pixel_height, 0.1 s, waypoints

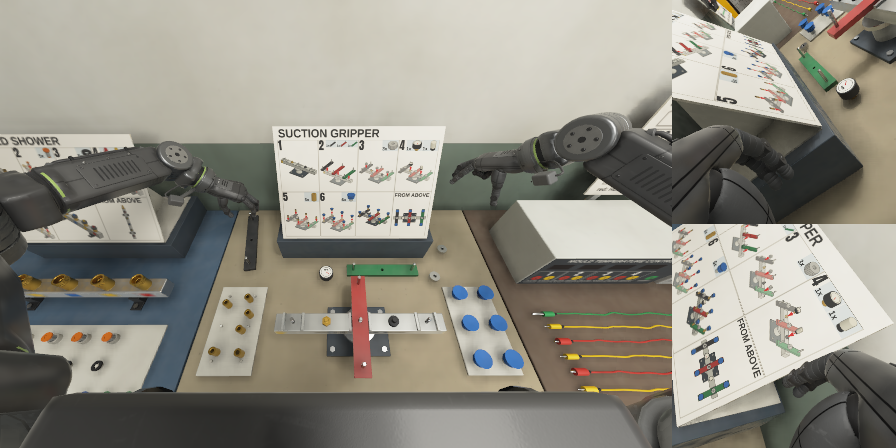R 322 367 385, 0 100 0, -64 0 77, 81, tips 13 -11 103, 20 89 104, 5 90 105, -9 34 56, -18 33 50. L -264 480 410, 1 100 0, -99 1 -14, 49, tips 12 -8 105, 20 -70 105, 6 -70 106, -8 -33 56, -18 -33 50. Base. Head 0 52. Camera 649, 0 79 61, 100 0 0

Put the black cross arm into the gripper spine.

R473189282500499500500t500500500m499500500r500499500l500500502 L241217116501502501501t500500500i500500500m500500500r500500499l500500500 B500500500 E501499
